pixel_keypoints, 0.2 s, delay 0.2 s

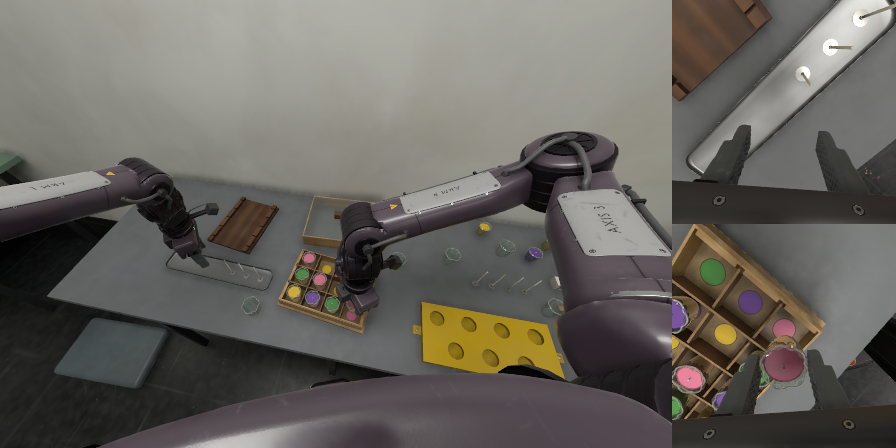R 46 196 612, 0 62 79, 46 70 -55, 40. L -382 87 692, 0 62 79, 45 70 -55, 58. Base. Head -9 52. Camera 1567, 0 -62 -79

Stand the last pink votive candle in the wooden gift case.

R519593547511609536521635544 L345506500 B500500500 E500500
